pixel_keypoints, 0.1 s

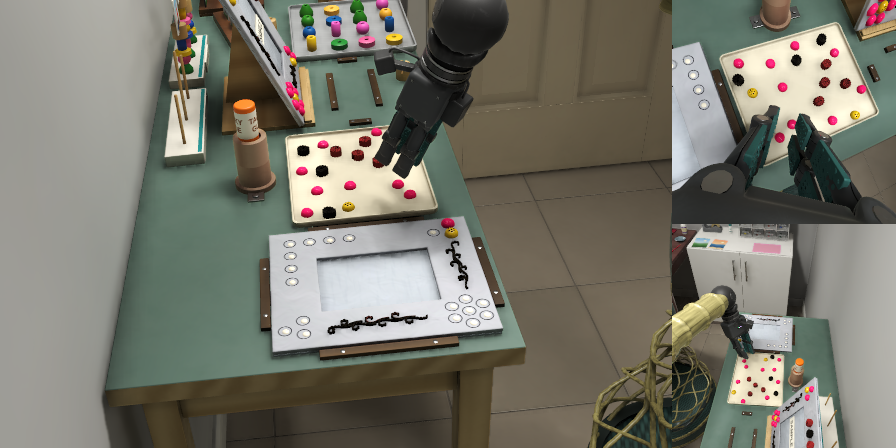R 89 -97 1181, -29 63 72, 53 -52 67, 23. Camera 1510, -6 -81 -58

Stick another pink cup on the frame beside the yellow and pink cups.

R584293526545400524560378523
